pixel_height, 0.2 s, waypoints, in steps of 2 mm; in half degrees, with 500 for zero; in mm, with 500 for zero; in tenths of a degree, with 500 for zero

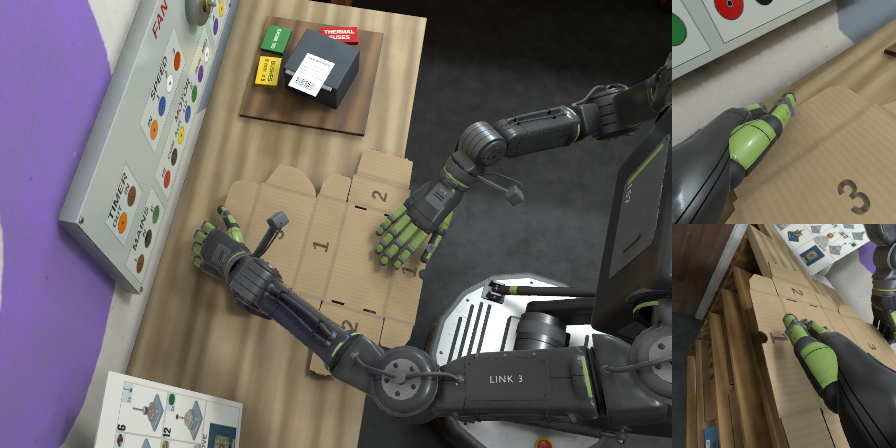R 173 1187 478, -14 98 -14, -70 -20 -68, 30, tips 55 104 74, 26 144 97, 4 153 102, -18 144 98, -40 122 85. L -174 1157 451, 15 92 35, 89 3 -46, 0, tips 64 -95 80, 23 -80 105, 5 -84 111, -13 -78 106, -32 -69 91. Base. Camera 1973, 1 92 39, 100 -1 0

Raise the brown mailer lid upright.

R414239388500501500499t500500500m500499501r500500500l500500500 L238245408500500501500t500500500i500500501m500500500r500500500l500499501 B500500500
